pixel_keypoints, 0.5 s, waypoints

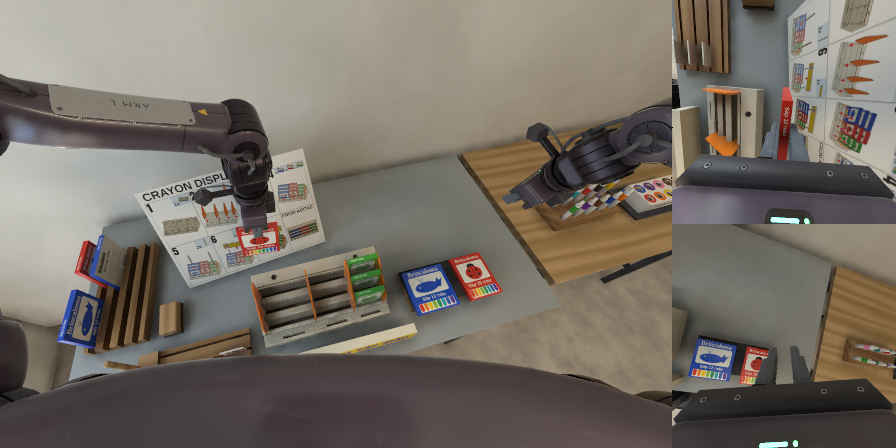R 399 -64 614, 0 17 99, 82 -56 10, 18. L -187 12 654, -13 56 82, -26 -81 52, 12. Base. Head 0 57. Camera 774, 0 -54 -84

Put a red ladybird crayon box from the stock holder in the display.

R718429500 L434446394437495406439506415 B500500500
